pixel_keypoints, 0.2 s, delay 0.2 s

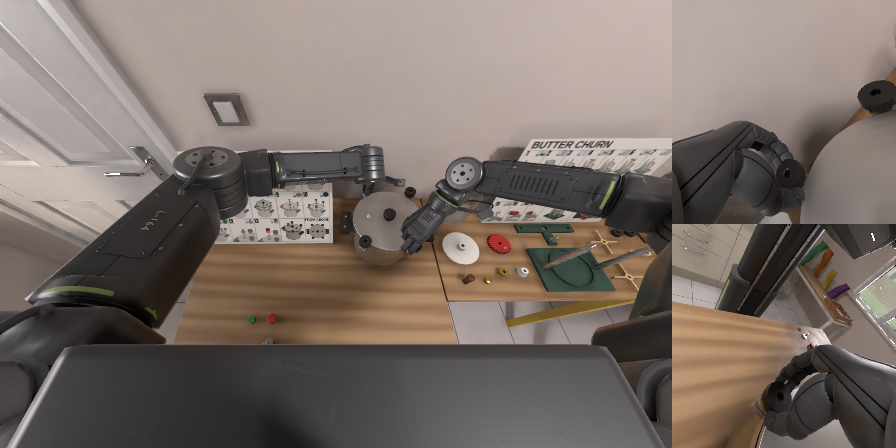R 202 53 572, 0 52 85, -77 54 -33, 29, tips 12 19 104, 20 61 105, 5 61 105, -8 34 55, -18 33 50. L 95 -109 672, 0 53 85, -15 84 -52, 28, tips 13 -19 104, 20 -60 105, 5 -60 105, -8 -34 55, -18 -33 50. Base. Head 0 58. Camera 678, 0 -53 -85

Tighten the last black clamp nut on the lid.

R595492502585531483572527519t502518496i499489498m500491498r500500497l501500497 L536397501526447514534442487t501484496i499510498m500508498r500500496l501500496 B500500500
